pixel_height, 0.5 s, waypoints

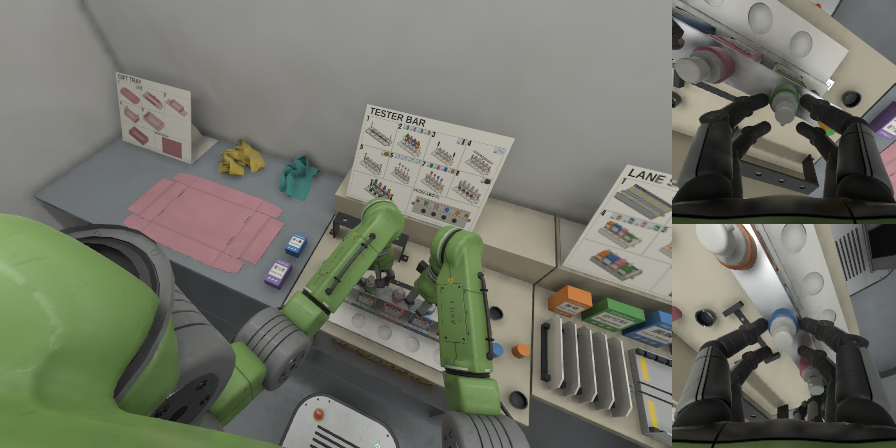R 227 704 283, 0 100 0, -79 0 -61, 33, tips 19 -24 147, 18 25 147, -18 24 147, -18 -24 146. L 93 702 352, 0 100 0, -100 0 -4, 33, tips 19 25 147, 18 -25 147, -18 -23 146, -18 23 146. Base. Camera 849, 0 80 60, 100 0 0

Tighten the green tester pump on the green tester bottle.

R421308144500372501501t500500500i500500500m500500500r500500500 L363280146500372500499t500500501i500500500m500499501r500501501 B500500500
